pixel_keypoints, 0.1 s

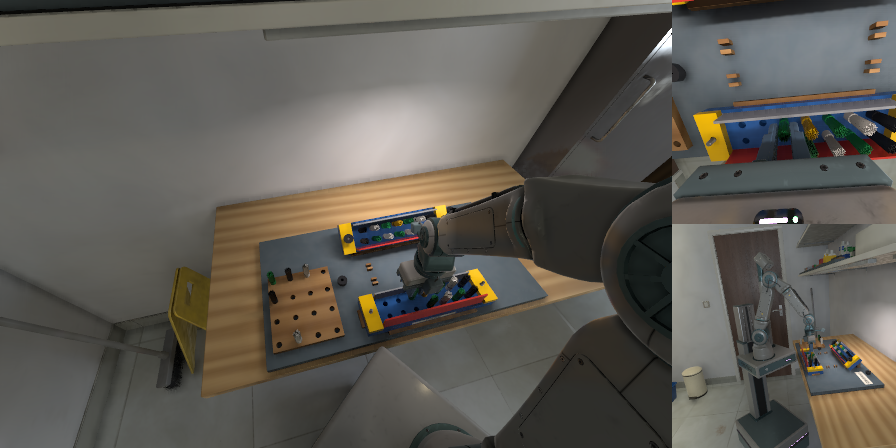R 197 166 627, 0 64 77, 97 -18 15, 16. Base. Head 40 50. Camera 671, 0 -64 -77

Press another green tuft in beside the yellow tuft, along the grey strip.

R591560500574599501581596497 B500500500
